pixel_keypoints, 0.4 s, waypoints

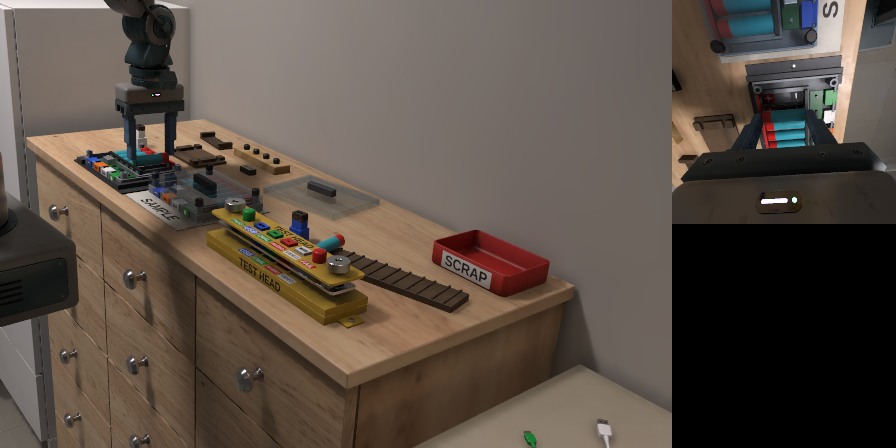R -336 -134 1349, -8 93 36, -78 17 -60, 63. Base. Camera 1336, 7 -93 -36

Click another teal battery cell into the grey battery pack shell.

R314299502334393500297400505
